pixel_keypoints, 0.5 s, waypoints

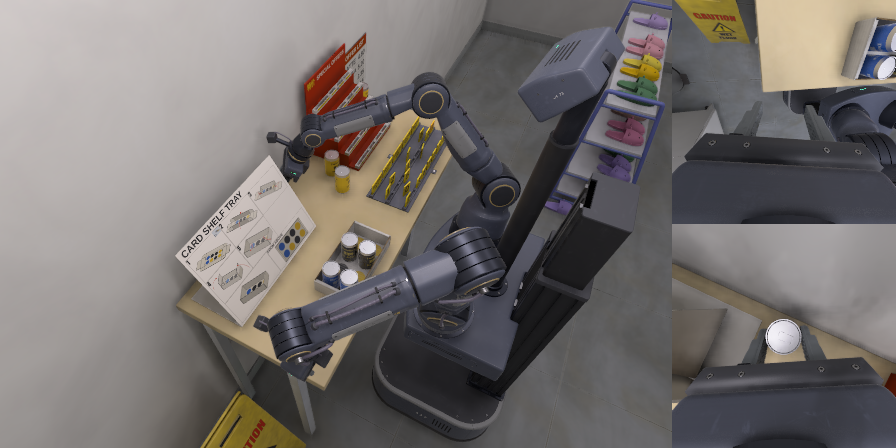R -170 -128 1324, -49 54 69, -1 -79 62, 45. L -38 275 918, 15 42 89, 51 -81 29, 60. Base. Camera 1851, -2 -62 -79

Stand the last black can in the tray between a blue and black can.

R461383474444435477445414473 L468679500 B500500500
